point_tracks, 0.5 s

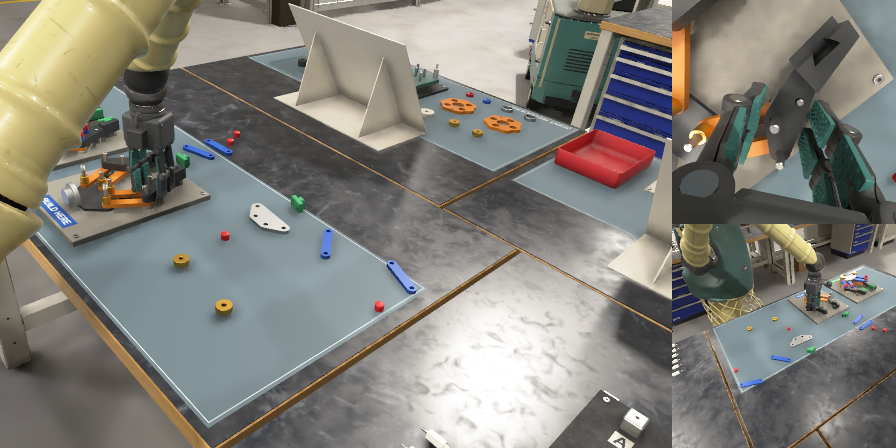R -364 -83 1181, -10 84 54, 95 24 -20, 43. Base. Camera 648, 9 -84 -54
0: (147.8, 125.3, 1.116)
1: (138.3, 177.7, 1.187)
2: (166.3, 184.7, 1.174)
base: (0.000, 0.000, 0.000)

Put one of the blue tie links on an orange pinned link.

0: (151.8, 102.7, 1.089)
1: (142.0, 157.7, 1.160)
2: (170.8, 164.6, 1.147)
